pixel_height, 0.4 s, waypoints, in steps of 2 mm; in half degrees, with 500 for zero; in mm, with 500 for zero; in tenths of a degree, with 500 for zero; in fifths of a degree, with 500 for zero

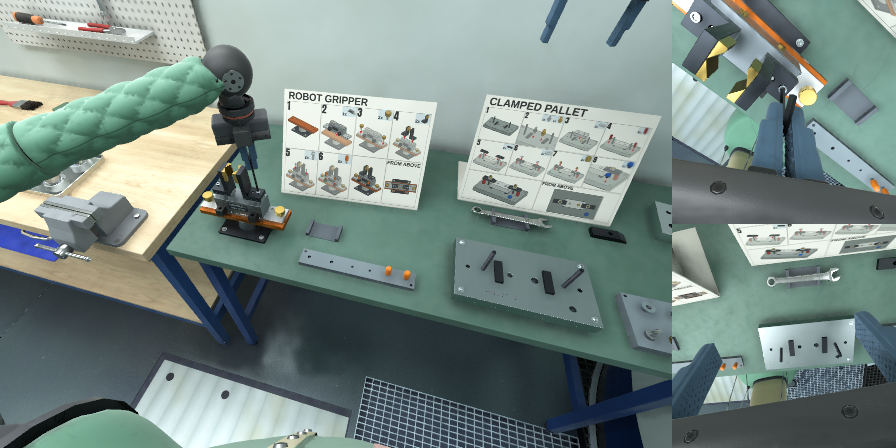R 463 228 657, 0 100 0, 99 0 -15, 110. L -197 467 577, 0 100 0, 97 0 23, 4. Base. Head 8 49. Camera 1556, 0 76 64, 100 0 0

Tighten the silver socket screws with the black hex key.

R580035664500500500500 L242161555500500500496 B500500501 E500500
